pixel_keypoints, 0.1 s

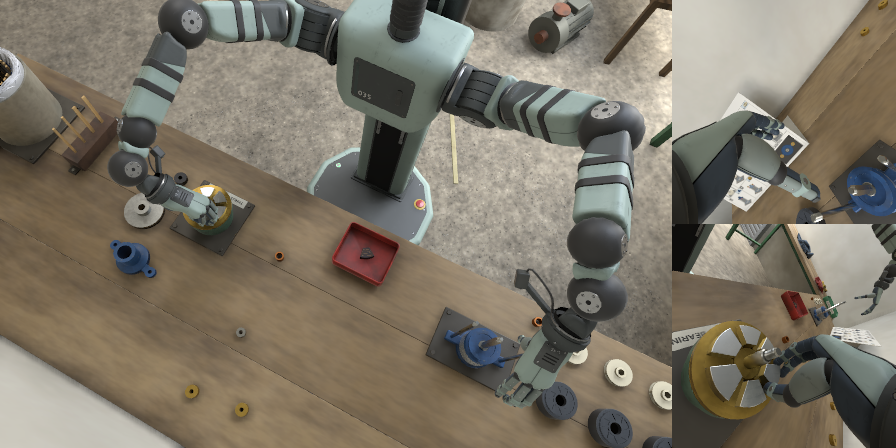R -297 -13 981, 1 49 87, 98 19 -11, 20, tips 13 21 104, 20 57 106, 5 50 105, -8 36 47. L 292 236 723, -2 38 93, 47 -81 34, 81, tips 13 10 103, 18 -89 104, 3 -89 105, -11 -90 102. Base. Camera 994, 3 -38 -92

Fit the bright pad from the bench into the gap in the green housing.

R351448499362488500373492502t501510498i498491498m500499500r500500500 L708701500 B500500500
